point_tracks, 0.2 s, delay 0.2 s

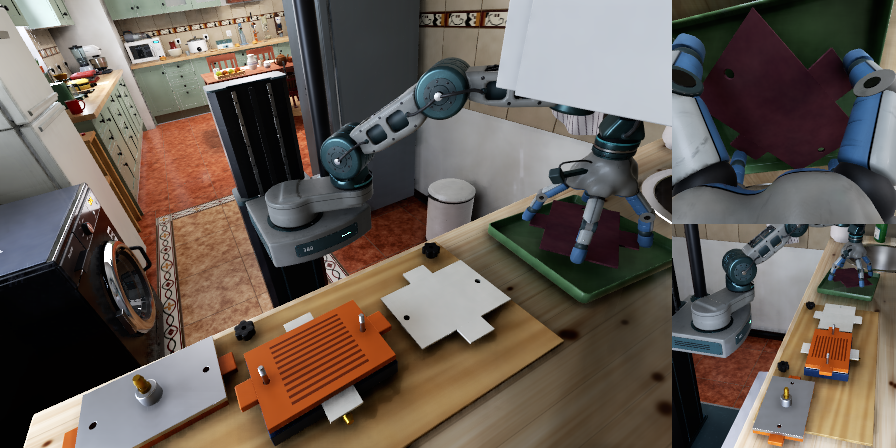R 495 6 645, 11 81 58, 57 -53 63, 160, tips 0 -112 145, 96 0 154, 0 112 145, -96 0 154. Base. Camera 484, -11 -81 -58
0: (602.8, 172.6, 0.576)
1: (576.4, 252.4, 0.588)
2: (584.7, 204.3, 0.702)
3: (0.000, -0.112, 0.145)
4: (0.096, 0.000, 0.154)
5: (0.000, 0.112, 0.145)
6: (-0.096, 0.000, 0.154)
base: (0.000, 0.000, 0.000)

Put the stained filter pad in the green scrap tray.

0: (603.7, 173.4, 0.578)
1: (577.5, 252.9, 0.591)
2: (585.5, 204.9, 0.704)
4: (0.081, 0.000, 0.159)
6: (-0.082, 0.000, 0.159)
